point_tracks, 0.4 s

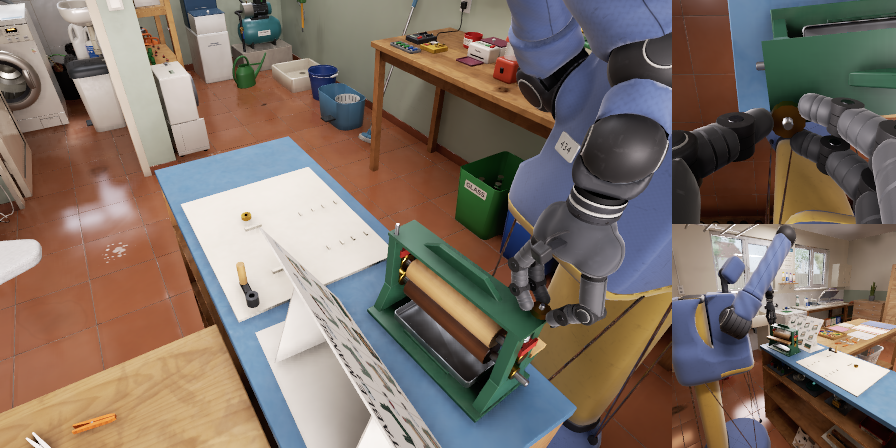R 311 121 627, 0 78 63, -44 -57 70, 15, tips 0 -20 176, 15 20 177, -15 16 176. Base. Camera 1595, 0 -78 -62
0: (573.9, 244.6, 0.551)
1: (554.1, 313.2, 0.614)
2: (535.6, 296.6, 0.639)
3: (0.000, -0.020, 0.176)
4: (0.015, 0.020, 0.177)
5: (-0.015, 0.016, 0.176)
base: (0.000, 0.000, 0.000)

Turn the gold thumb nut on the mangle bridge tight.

0: (572.5, 244.7, 0.550)
1: (543.5, 309.8, 0.619)
2: (543.7, 299.8, 0.634)
3: (0.000, -0.002, 0.168)
4: (0.015, 0.008, 0.173)
5: (-0.015, 0.006, 0.173)
